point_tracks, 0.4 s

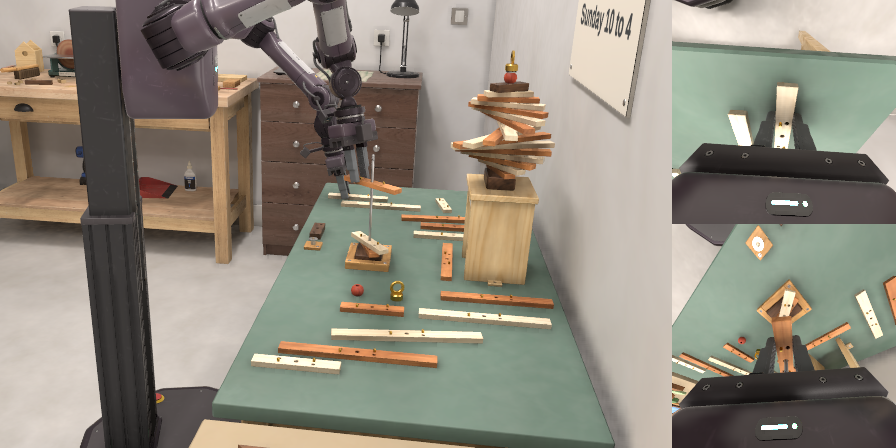R 53 -109 1551, 16 97 16, 69 -23 68, 23. L 28 -91 2019, 23 93 29, 16 -34 93, 24. Base. Camera 627, 2 -94 -34
0: (350.3, 121.8, 1.532)
1: (352.1, 176.6, 1.536)
2: (364.9, 173.2, 1.566)
10: (334.8, 153.0, 1.983)
11: (345.6, 189.9, 2.039)
12: (343.3, 194.3, 1.998)
base: (0.000, 0.000, 0.000)

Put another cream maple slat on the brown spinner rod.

0: (348.5, 162.1, 1.562)
1: (353.9, 214.5, 1.576)
2: (359.8, 212.5, 1.590)
10: (334.7, 153.0, 1.983)
11: (344.9, 191.1, 2.028)
12: (343.9, 193.1, 2.010)
